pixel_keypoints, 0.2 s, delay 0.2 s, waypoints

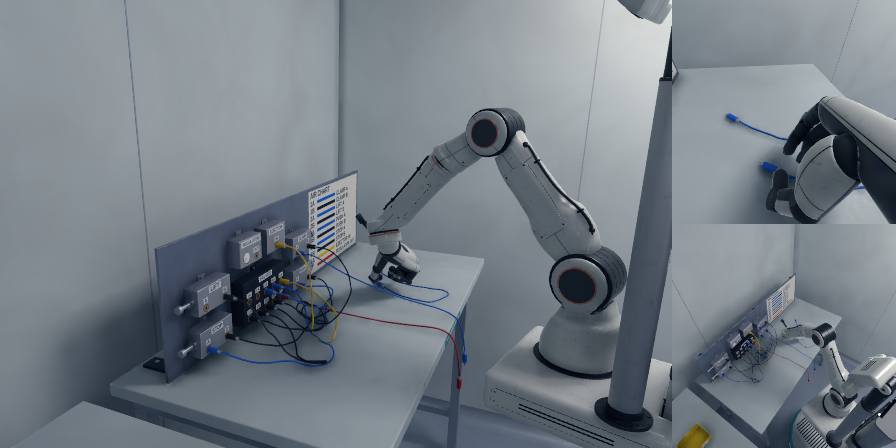R 153 176 1631, -29 73 61, 82 -14 56, 12, tips 25 43 155, 24 91 156, 9 62 105, -14 57 93, -30 55 85. Base. Camera 1471, 1 -97 -26

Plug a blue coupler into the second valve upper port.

R558546507539586507549583509t500499500i500499500m500500500r500501499l500500500 B500500500
